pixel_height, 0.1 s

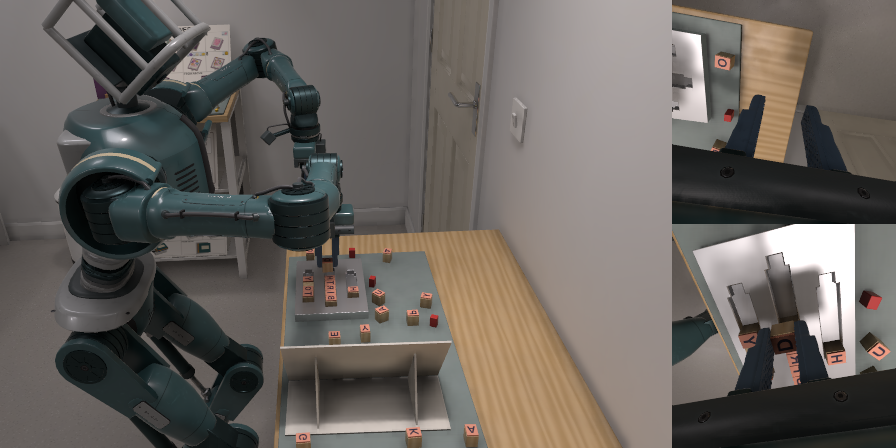R -37 674 1080, -1 100 0, 100 1 5, 21. L -81 597 1281, 1 100 0, 3 0 100, 36. Base. Camera 751, -1 48 88, 100 3 0

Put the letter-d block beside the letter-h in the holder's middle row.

R328258075501501499479 L307186154 B500500500
